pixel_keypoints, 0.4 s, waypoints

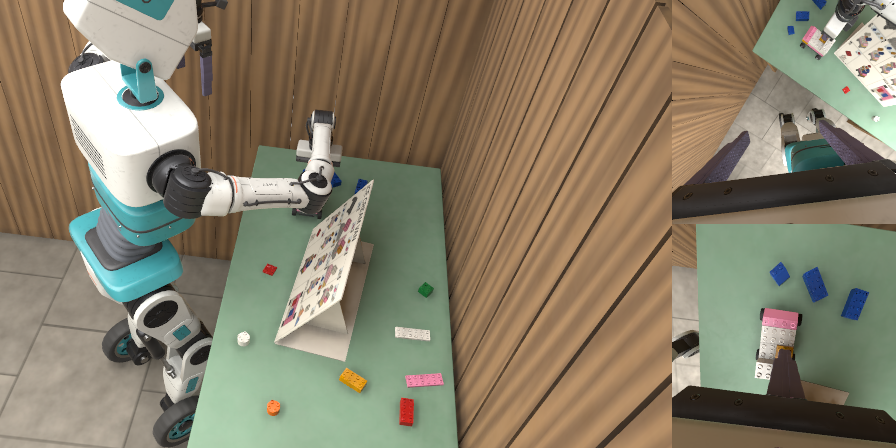R -63 -110 1925, -10 67 73, 99 14 2, 0. L -372 -385 1637, -11 67 73, 61 63 -48, 128. Base. Camera 2182, 11 -67 -74

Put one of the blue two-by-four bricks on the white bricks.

R484376473 L355218500 B500500500
